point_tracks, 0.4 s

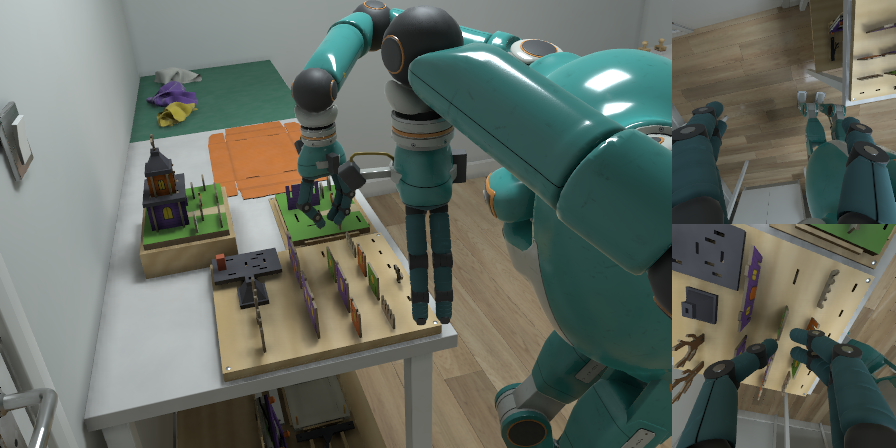R -15 -12 1087, 8 87 48, 82 -33 46, 13, tips 0 -16 145, 12 14 147, -12 14 147. L 94 47 651, 7 87 48, 1 -48 88, 126, tips 0 75 145, 12 -74 147, -12 -74 147. Base. Camera 631, -7 -88 -48
0: (320.1, 154.7, 1.030)
1: (318.9, 219.3, 1.080)
2: (333.9, 213.4, 1.095)
3: (0.000, -0.016, 0.145)
4: (0.012, 0.014, 0.147)
5: (-0.012, 0.014, 0.147)
10: (421.8, 164.3, 0.593)
11: (415.0, 233.0, 0.715)
12: (431.0, 307.3, 0.587)
13: (0.000, 0.075, 0.145)
14: (0.012, -0.074, 0.147)
15: (-0.012, -0.074, 0.147)
base: (0.000, 0.000, 0.000)

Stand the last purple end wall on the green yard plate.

0: (330.1, 177.5, 0.980)
1: (326.7, 243.2, 1.032)
2: (344.8, 238.9, 1.041)
5: (-0.012, 0.015, 0.147)
10: (421.9, 164.3, 0.593)
11: (415.0, 232.9, 0.714)
12: (431.1, 307.3, 0.586)
